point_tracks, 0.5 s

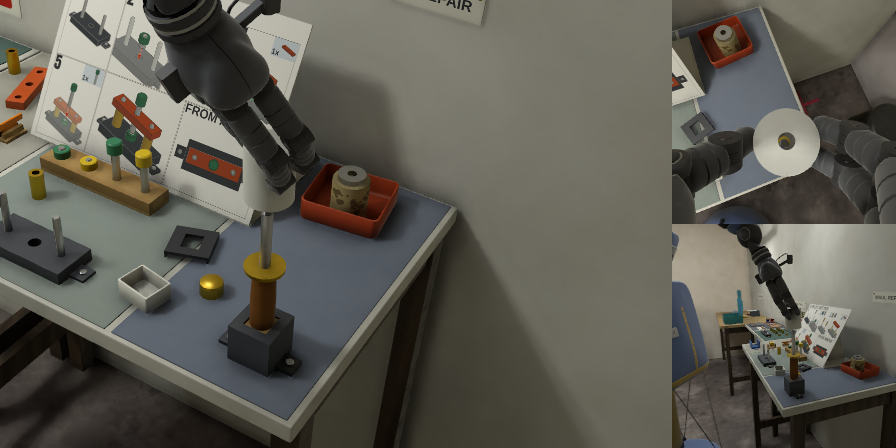R -70 -74 849, 29 55 79, 61 52 -59, 45, tips 0 -34 176, 15 33 178, -15 34 178. Base. Camera 756, 9 -79 -61
0: (216.8, 66.2, 0.755)
1: (246.8, 134.1, 0.868)
2: (283.8, 165.2, 0.830)
3: (0.000, -0.034, 0.176)
4: (0.015, 0.033, 0.178)
5: (-0.015, 0.034, 0.178)
base: (0.000, 0.000, 0.000)

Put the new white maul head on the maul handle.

0: (217.3, 96.3, 0.775)
1: (249.5, 164.6, 0.883)
2: (277.0, 188.3, 0.854)
3: (0.000, -0.019, 0.172)
4: (0.015, 0.020, 0.175)
5: (-0.015, 0.022, 0.175)
